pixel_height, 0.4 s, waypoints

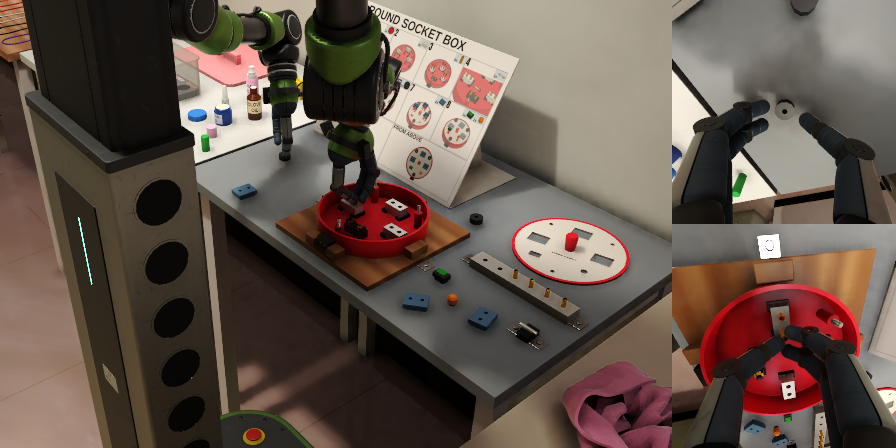R 43 775 1282, 11 99 10, 76 -15 63, 0, tips 0 -8 145, 12 9 147, -12 4 145. L -103 797 1526, -1 100 6, 17 7 -98, 33, tips 0 26 146, 12 -24 147, -12 -24 147. Base. Camera 836, 0 55 84, 100 -1 0

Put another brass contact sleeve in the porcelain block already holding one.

R356195058t500499500i500501500m500501500 L284143039500500500499t500500500i500500500m500500500
